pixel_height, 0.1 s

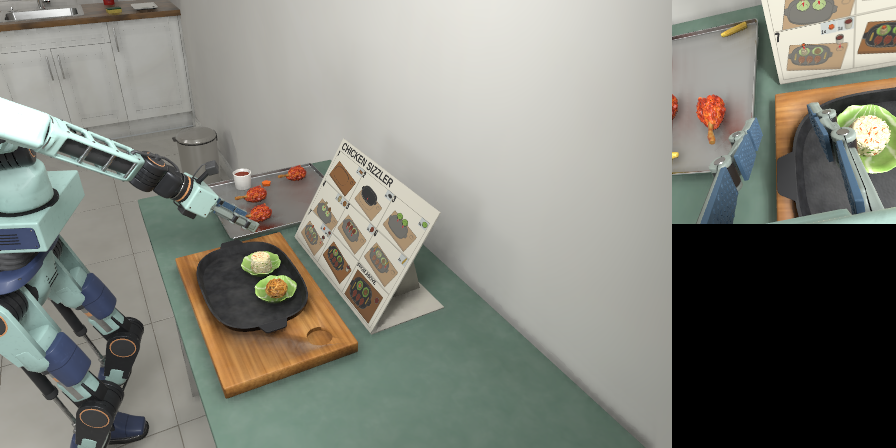R -234 694 1135, 62 68 40, 55 0 -83, 58. Base. Camera 807, 0 53 85, 100 1 0

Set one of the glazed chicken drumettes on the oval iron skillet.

R239209110500485500500 B500500500
